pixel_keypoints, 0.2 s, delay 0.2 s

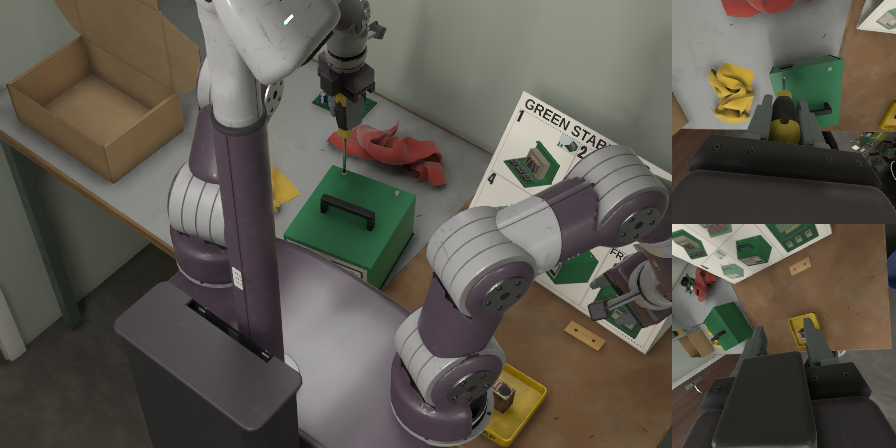R 416 112 1505, -15 21 97, 56 82 -9, 54. L 18 -195 1781, 1 64 77, 66 57 -49, 33. Base. Camera 2313, 0 -65 -76

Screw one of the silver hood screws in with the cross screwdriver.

R810592500 L509261500508344503510333496 B500500500
